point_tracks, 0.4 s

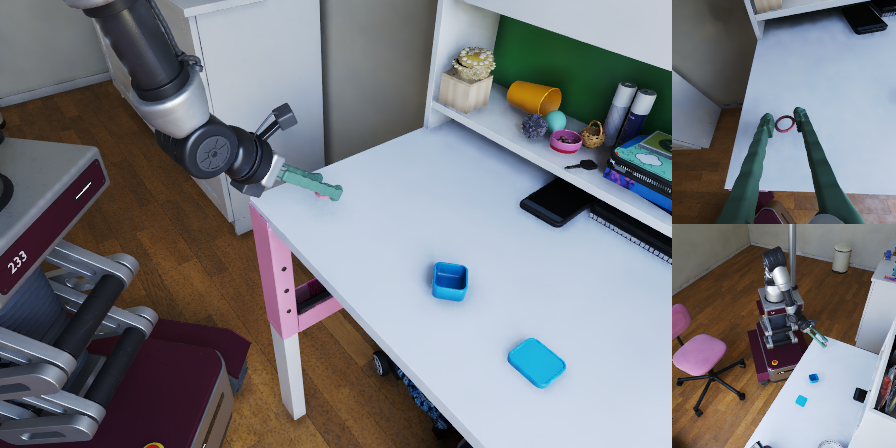R -21 -62 800, 56 15 82, 69 46 -55, 31. Camera 521, -1 -76 -65
0: (273.1, 167.1, 0.702)
1: (311.5, 178.4, 0.814)
2: (332.8, 191.5, 0.786)

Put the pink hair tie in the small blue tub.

0: (273.2, 165.8, 0.701)
1: (311.6, 177.1, 0.813)
2: (332.9, 190.2, 0.785)
